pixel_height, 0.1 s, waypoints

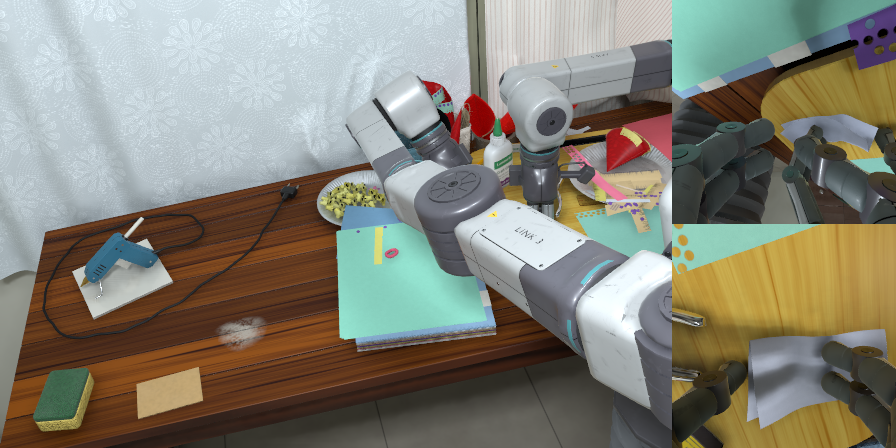R 213 870 1012, 0 100 1, -12 1 -99, 51, tips 0 -34 145, 12 33 146, -12 33 146. L 124 819 988, 45 81 -38, 49 13 86, 13, tips 0 16 146, 12 -15 146, -12 -15 146. Camera 917, -9 62 78, 99 14 0

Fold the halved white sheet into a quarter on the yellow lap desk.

R537231045502500500499t500501500i500500500m500500500 L484221099500500500501t500501500i500500499m500500499
